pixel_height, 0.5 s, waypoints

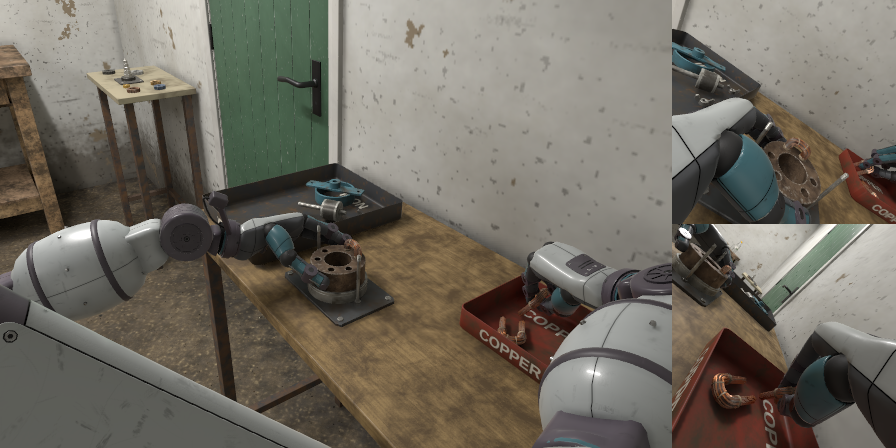R 322 492 658, 3 85 52, -40 -47 79, 0, tips 16 52 152, 25 66 154, 9 56 78. L -3 483 748, 82 41 -40, -44 2 -90, 86, tips 25 -5 154, 31 -112 155, 8 -112 154. Camera 532, 0 48 88, 100 -1 0

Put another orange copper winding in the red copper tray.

R540307031500500500501t503490501i499509501m500499506 L332268039498499503485t500451492i498530498m497517499
